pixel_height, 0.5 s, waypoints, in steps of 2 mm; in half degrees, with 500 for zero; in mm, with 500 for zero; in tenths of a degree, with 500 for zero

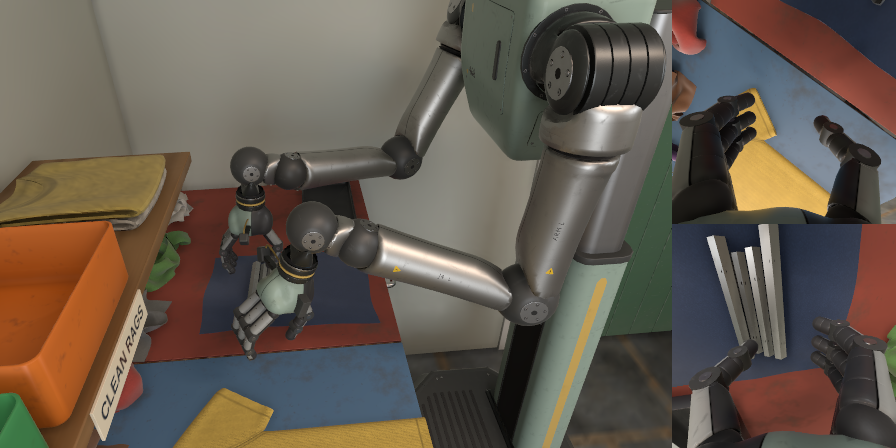R -204 661 877, -10 99 -1, -99 -10 -6, 63, tips 0 -40 145, 23 41 147, 0 40 146, -23 40 147. L -129 617 606, -36 93 -2, 79 31 53, 68, tips 0 45 145, 23 -41 147, 0 -41 147, -23 -41 147. Base. Camera 1511, -1 54 84, 100 3 0

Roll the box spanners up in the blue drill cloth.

R240252425500500504492t500503500i500497500m500498500r500498500 L248326439493518495486t500492500i500506500m500506500r500506500 B500500500
